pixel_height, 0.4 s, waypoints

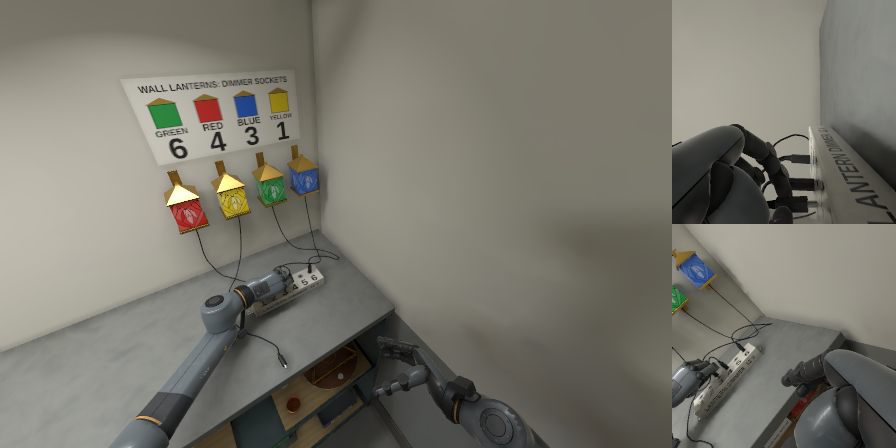R 99 566 251, -93 34 14, 24 26 94, 96, tips 17 -13 122, 29 106 123, 6 107 125, -18 107 121. L -177 613 540, 7 48 87, -92 37 -13, 1, tips 16 -32 108, 25 -54 109, 6 -45 63, -14 -43 56. Base. Camera 678, 0 59 80, 100 0 0

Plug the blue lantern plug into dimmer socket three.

R381364111 L280279055489500487499t504487494i499512493m500500500r500500500 B500500500
